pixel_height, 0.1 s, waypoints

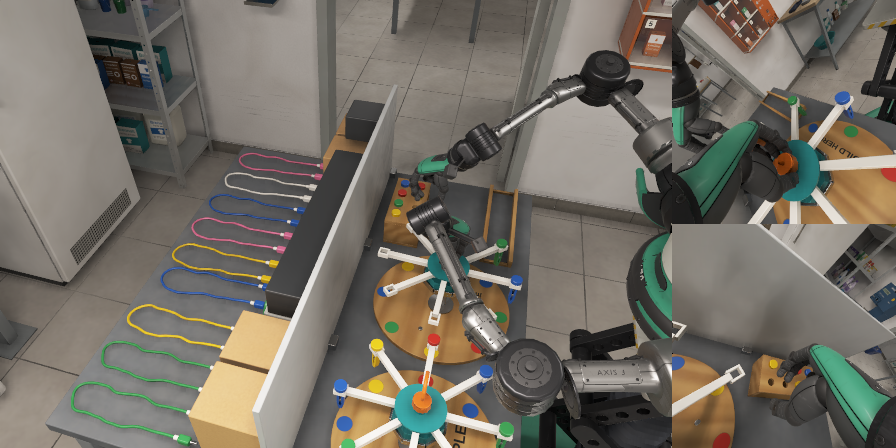R 217 853 997, 1 100 -2, -79 2 62, 32, tips 15 23 125, 24 70 125, 7 70 125, -10 40 66, -21 38 59. L 242 866 809, 0 100 1, -64 0 -77, 23, tips 17 -25 124, 23 -64 125, 3 -63 125, -12 -59 122, -28 -62 109. Base. Camera 1023, 0 68 73, 100 1 0

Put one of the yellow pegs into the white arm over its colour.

R402199131501490501501t500499500i500500500m500500500r500500499l500501501 L448263142500499499486t502461483i498521492m501509497r500499500l500500500 B500500500
